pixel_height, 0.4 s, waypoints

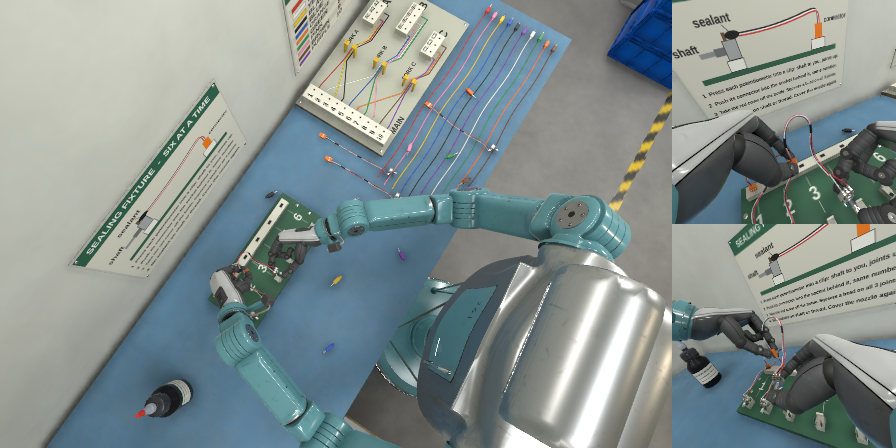R -138 1025 97, -41 47 -79, -88 3 48, 8, tips 14 31 124, 16 63 125, 7 45 63. L -223 1008 89, 24 88 41, 83 4 -56, 0, tips 15 -36 124, 18 -53 126, 7 -45 63. Base. Camera 1139, 0 98 20, 100 0 0

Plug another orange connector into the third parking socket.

R277276051500511499492t501512497i502488497m500500501 L259282103502491499500t503485495i501514494m500501501 B499500500
